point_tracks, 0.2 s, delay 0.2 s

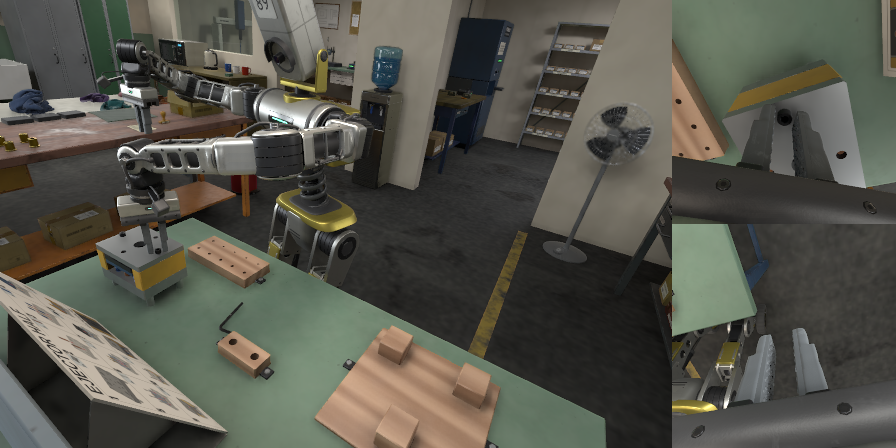R -573 -287 1057, -8 88 47, -82 -33 47, 17. L -400 50 786, -9 87 48, -88 16 -44, 18. Base. Camera 590, 9 -88 -47
0: (137.2, 85.3, 1.000)
1: (148.0, 128.9, 1.048)
2: (141.0, 126.4, 1.066)
10: (147.2, 196.6, 0.729)
11: (147.0, 247.0, 0.778)
12: (165.6, 243.9, 0.794)
base: (0.000, 0.000, 0.000)

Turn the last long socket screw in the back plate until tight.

0: (137.2, 85.3, 1.000)
1: (148.0, 128.9, 1.048)
2: (141.0, 126.4, 1.065)
10: (147.2, 196.7, 0.729)
11: (147.1, 247.6, 0.776)
12: (165.3, 243.3, 0.796)
